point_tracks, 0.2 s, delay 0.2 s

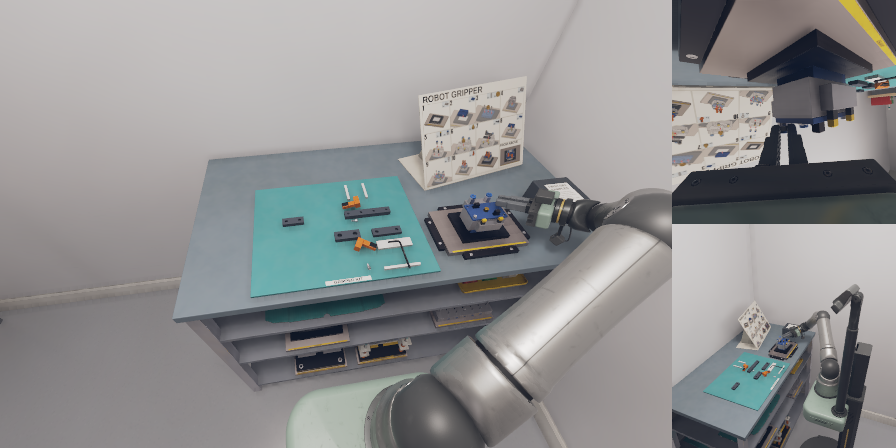R 466 -65 801, -75 -24 62, -62 59 -52, 9. Base. Head -9 49. Camera 660, 0 -66 -75
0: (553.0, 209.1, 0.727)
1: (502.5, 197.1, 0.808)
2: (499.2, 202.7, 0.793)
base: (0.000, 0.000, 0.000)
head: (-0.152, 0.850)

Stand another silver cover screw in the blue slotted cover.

0: (552.5, 209.4, 0.728)
1: (501.5, 198.7, 0.808)
2: (499.3, 202.6, 0.798)
head: (-0.154, 0.849)
